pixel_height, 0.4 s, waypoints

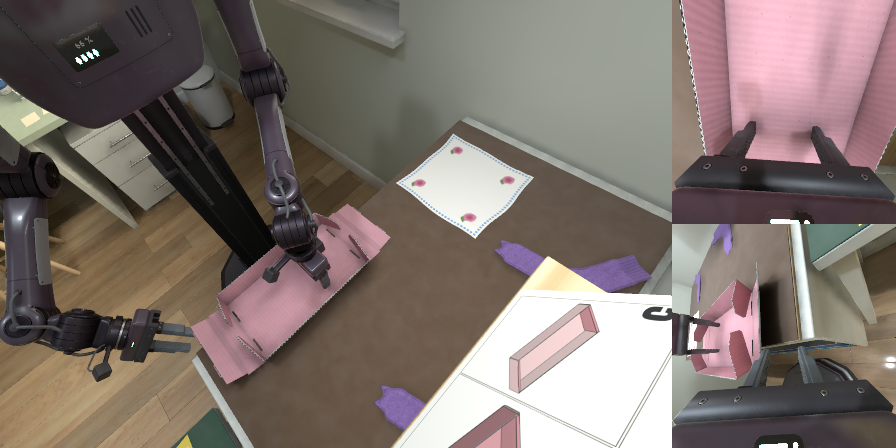R -441 699 154, 74 67 2, -56 64 -53, 39. L -155 710 309, 0 100 0, -69 0 72, 79. Base. Camera 736, -12 84 53, 99 14 0

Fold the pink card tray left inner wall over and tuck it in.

R191328065500500500501 L313272019500500500501 B500500500
